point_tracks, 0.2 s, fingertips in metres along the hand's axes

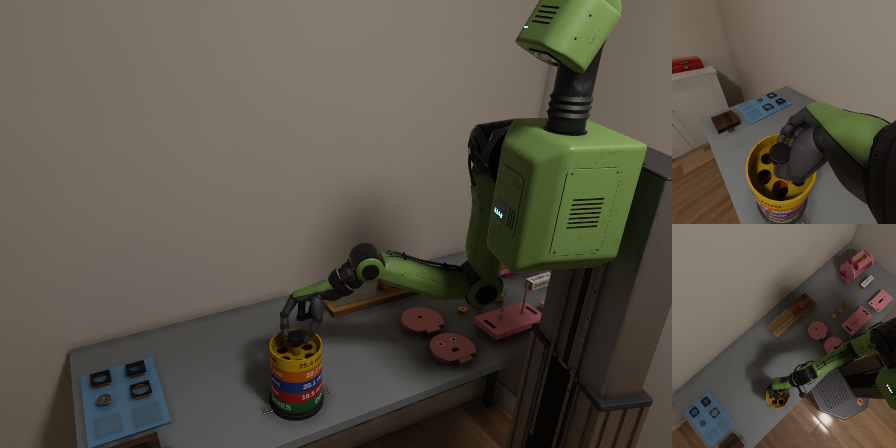R -86 243 1164, -28 96 -7, -87 -23 43, 30, tips 11 25 124, 24 70 125, 6 69 124, -10 43 55. Base. Camera 904, 2 -90 -43
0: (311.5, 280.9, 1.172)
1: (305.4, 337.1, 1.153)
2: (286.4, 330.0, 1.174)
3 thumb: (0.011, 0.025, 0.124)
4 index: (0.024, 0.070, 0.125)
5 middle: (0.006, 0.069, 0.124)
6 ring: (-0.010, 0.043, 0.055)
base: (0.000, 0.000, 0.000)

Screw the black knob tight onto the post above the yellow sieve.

0: (311.2, 280.7, 1.174)
1: (305.5, 337.1, 1.153)
2: (285.2, 329.3, 1.177)
3 thumb: (0.012, 0.023, 0.124)
4 index: (0.024, 0.073, 0.125)
5 middle: (0.006, 0.073, 0.124)
